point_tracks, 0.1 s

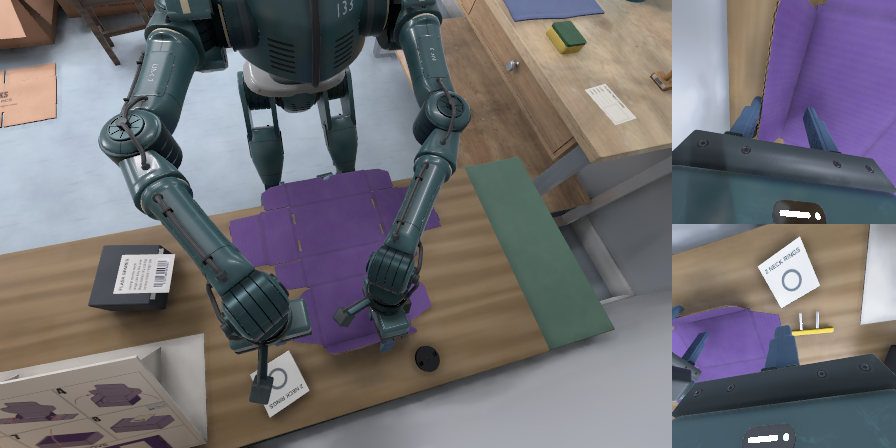R -98 197 531, -3 51 86, -97 21 -16, 0. L 89 215 622, 2 70 72, -25 -69 68, 58. Base. Camera 1463, 8 -38 -92
0: (267.6, 321.1, 0.428)
1: (284.3, 335.6, 0.533)
2: (272.8, 338.6, 0.529)
10: (384.5, 298.6, 0.535)
11: (372.4, 312.3, 0.648)
12: (385.7, 348.0, 0.595)
base: (0.000, 0.000, 0.000)

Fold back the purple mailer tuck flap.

0: (267.6, 321.1, 0.428)
1: (284.3, 335.5, 0.533)
2: (272.8, 338.6, 0.530)
10: (385.3, 295.4, 0.529)
11: (373.0, 309.9, 0.641)
12: (386.5, 345.8, 0.588)
